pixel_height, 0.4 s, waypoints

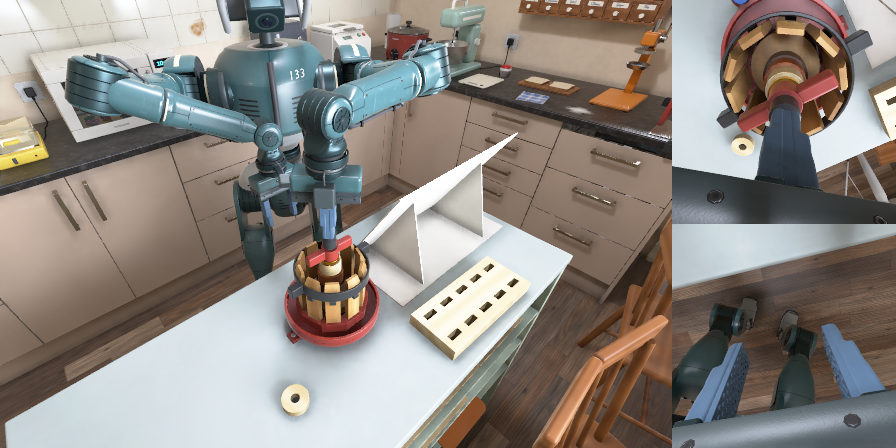R -147 516 684, 5 100 -7, -76 0 -65, 59. L -21 389 467, -1 100 -2, 100 0 -8, 0. Base. Camera 617, -1 63 78, 100 2 0

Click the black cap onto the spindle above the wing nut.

R281215100501500500500 L330223237503501500541 B500500500
